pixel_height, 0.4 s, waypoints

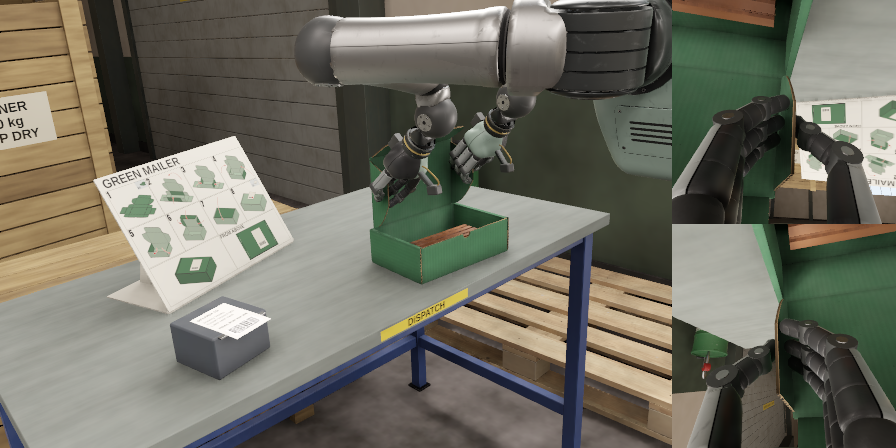R 270 370 1375, -32 75 58, -88 0 -48, 1, tips 0 -11 145, 23 5 146, 0 8 146, -23 10 148. L 72 372 1243, -40 75 52, -79 0 -61, 1, tips 0 12 145, 23 -4 146, 0 -7 147, -23 -10 146. Base. Camera 541, -3 33 94, 100 8 0

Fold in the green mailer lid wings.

R470167170500448499512t500493499i500510500m500507500r500508499 L376194169499553501513t500507500i500491500m500491500r500493500 B500500500
